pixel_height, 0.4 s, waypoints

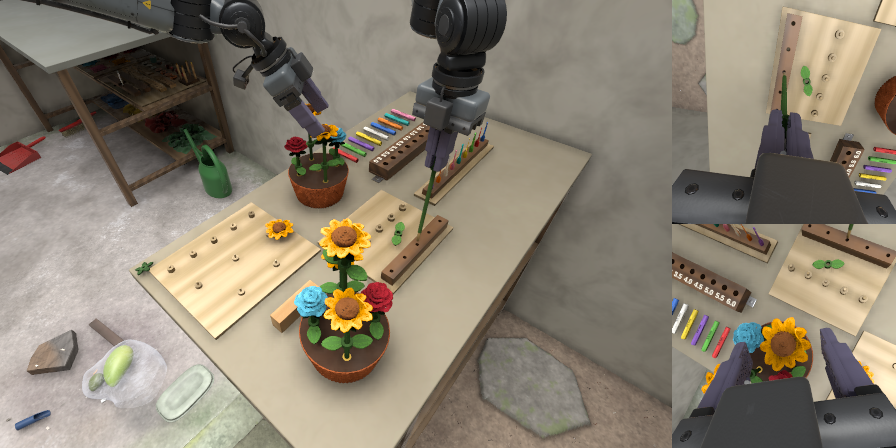R -41 364 657, 54 84 4, -8 9 -99, 71. L 163 365 511, -3 100 -3, -75 0 66, 6. Base. Camera 601, -1 71 70, 100 2 0

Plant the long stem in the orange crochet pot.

R278130229501510507479 L402130274501500500494 B500500500
